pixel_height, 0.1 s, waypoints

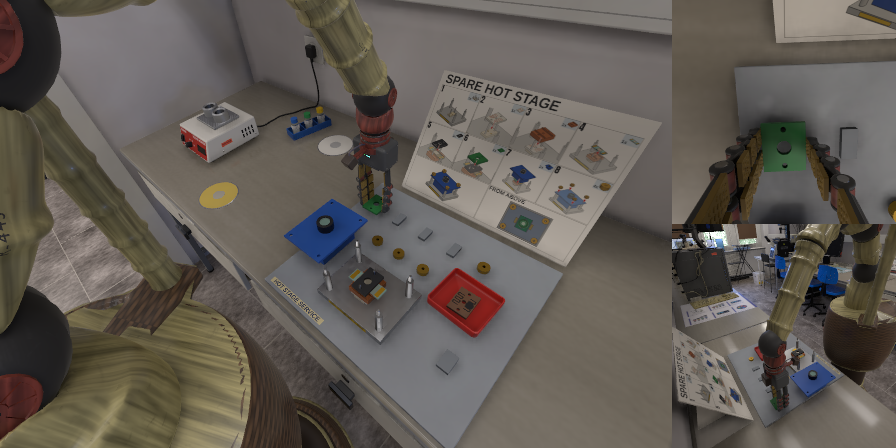R 42 578 614, 0 100 -1, 72 0 -70, 47. Base. Camera 615, -8 73 68, 99 10 0

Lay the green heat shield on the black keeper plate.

R375197043501501500495 B500500500
